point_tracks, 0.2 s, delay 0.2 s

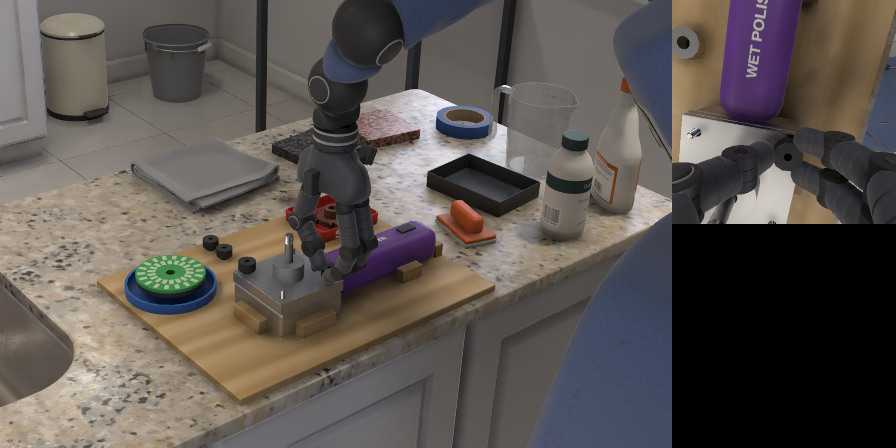R -10 53 1549, -5 88 47, 73 35 -58, 13, tips 0 -18 176, 15 17 178, -15 17 177. Base. Camera 1784, 4 -88 -47
0: (331.7, 183.6, 1.494)
1: (319.0, 257.3, 1.559)
2: (336.3, 266.0, 1.540)
3: (0.000, -0.018, 0.176)
4: (0.015, 0.017, 0.178)
5: (-0.015, 0.017, 0.177)
base: (0.000, 0.000, 0.000)

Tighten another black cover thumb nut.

0: (332.3, 183.2, 1.493)
1: (324.9, 258.1, 1.557)
2: (332.0, 264.6, 1.542)
3: (0.000, 0.009, 0.162)
4: (0.015, -0.003, 0.169)
5: (-0.015, -0.003, 0.169)
